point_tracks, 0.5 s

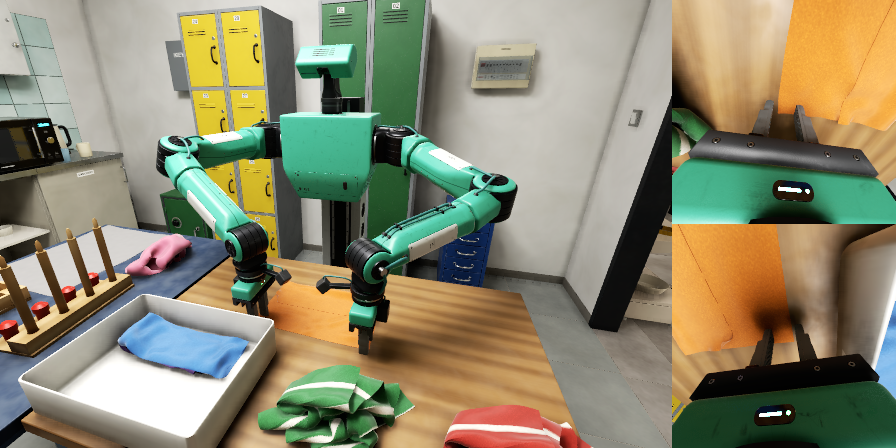R -187 227 777, 3 91 42, -31 41 -86, 32. L 66 259 697, 2 91 42, 31 -40 86, 31. Base. Camera 516, 0 -93 -38
0: (251.9, 274.6, 0.726)
1: (264.0, 308.8, 0.799)
2: (253.0, 322.9, 0.754)
10: (366.2, 296.5, 0.646)
11: (367.6, 332.6, 0.719)
12: (362.1, 349.5, 0.675)
base: (0.000, 0.000, 0.000)

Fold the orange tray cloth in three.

0: (252.6, 275.5, 0.728)
1: (263.0, 311.4, 0.795)
2: (255.0, 321.6, 0.763)
10: (366.5, 297.0, 0.649)
11: (367.1, 335.0, 0.715)
12: (363.1, 347.6, 0.682)
